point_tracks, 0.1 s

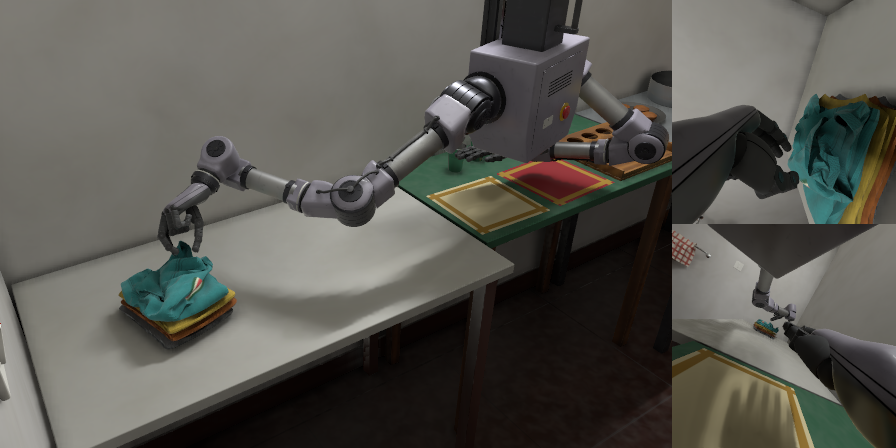R 427 -134 1817, -45 89 10, -77 -34 -55, 29, tips 55 104 74, 30 143 97, 5 154 102, -20 144 98, -44 122 85. L -328 52 1362, 17 98 -13, 91 -11 39, 29, tips 15 -25 124, 22 -68 125, 5 -69 125, -11 -40 66, -27 -38 59. Base. Camera 1703, -2 -85 -52
0: (502.2, 139.7, 1.806)
1: (487.7, 180.0, 1.831)
2: (476.9, 173.6, 1.804)
3: (0.055, 0.104, 0.074)
4: (0.030, 0.143, 0.097)
5: (0.005, 0.154, 0.102)
6: (-0.020, 0.144, 0.098)
7: (-0.044, 0.122, 0.085)
10: (176.4, 193.1, 1.377)
11: (195.2, 245.3, 1.371)
12: (172.7, 248.1, 1.352)
13: (0.015, -0.025, 0.124)
14: (0.022, -0.068, 0.125)
15: (0.005, -0.069, 0.125)
16: (-0.011, -0.040, 0.066)
17: (-0.027, -0.038, 0.059)
base: (0.000, 0.000, 0.000)

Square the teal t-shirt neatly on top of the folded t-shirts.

0: (502.2, 139.6, 1.806)
1: (487.7, 179.9, 1.831)
2: (476.9, 173.5, 1.804)
4: (0.030, 0.143, 0.098)
5: (0.005, 0.153, 0.102)
10: (179.5, 192.9, 1.384)
11: (198.9, 244.5, 1.376)
12: (176.3, 247.5, 1.358)
13: (0.015, -0.024, 0.125)
14: (0.023, -0.069, 0.125)
16: (-0.011, -0.041, 0.066)
